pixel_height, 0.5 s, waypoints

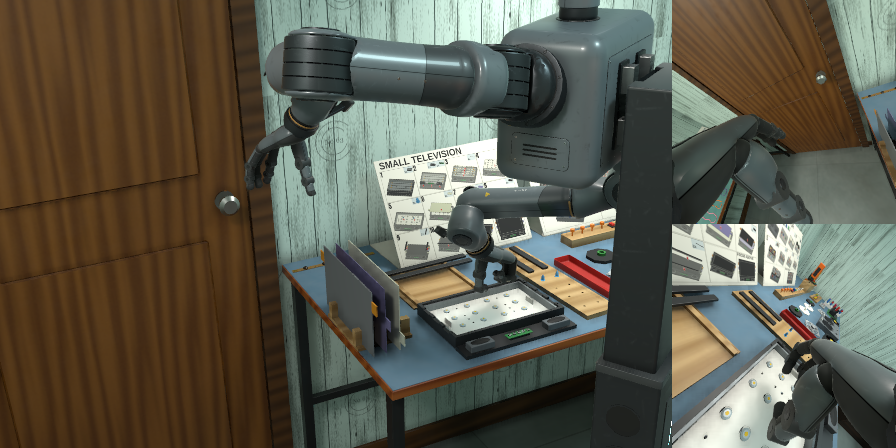R 327 902 1704, 2 100 2, 83 -3 55, 25, tips 17 18 108, 27 75 109, 6 44 74, -13 41 66. L -123 531 1464, -1 100 -1, 81 0 -59, 96, tips 17 13 122, 29 -106 123, 6 -107 125, -18 -107 121. Base. Camera 968, -2 39 92, 100 5 0

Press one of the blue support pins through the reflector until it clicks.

R494285065506499501500t500499500i500501500m500500500r500500501 L285183437 B500500500
